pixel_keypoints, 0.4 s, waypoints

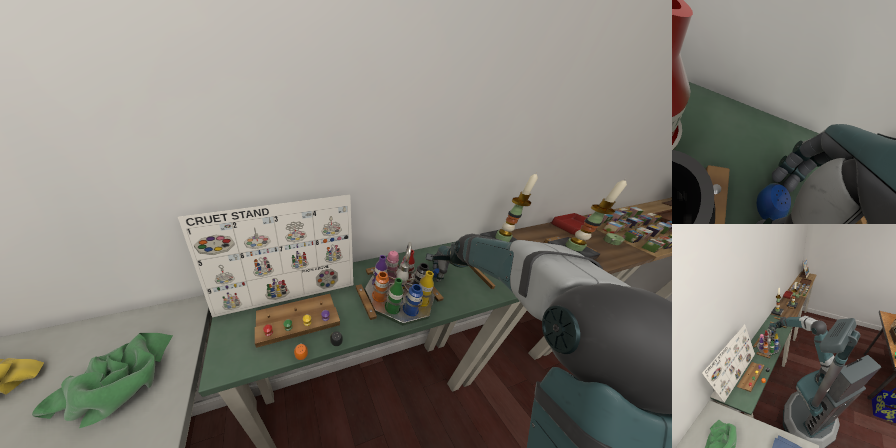R 346 162 757, -3 81 59, 30 -55 78, 40, tips 15 19 125, 24 74 126, 6 74 125. Base. Camera 571, 0 -83 -55

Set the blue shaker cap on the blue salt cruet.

R612530500601576513600565487t500510500i500491500m500493500 B500500500
